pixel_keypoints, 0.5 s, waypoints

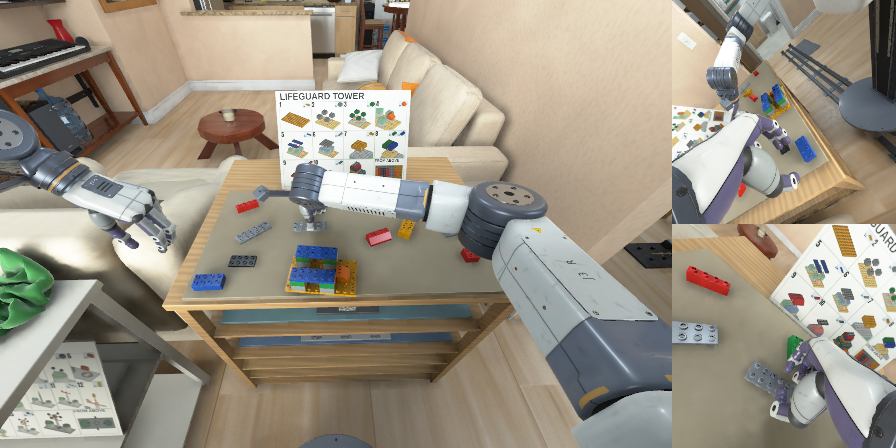R -70 -7 695, 1 71 71, -6 -71 71, 13, tips 17 27 106, 17 66 108, 7 44 74, -10 40 66, -22 39 60. L -352 36 470, 0 71 70, -100 0 1, 43, tips 15 -18 124, 24 -76 126, 7 -76 125, -10 -40 66, -21 -40 59. Base. Head 0 45. Camera 521, 0 -71 -71

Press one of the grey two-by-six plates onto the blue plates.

R470452522474510516474494523t500500500i500500500m500500499r500500500l500500500 L271451501298527501328527501t500501500i501500500m500500500r500500499l500500500 B500500500
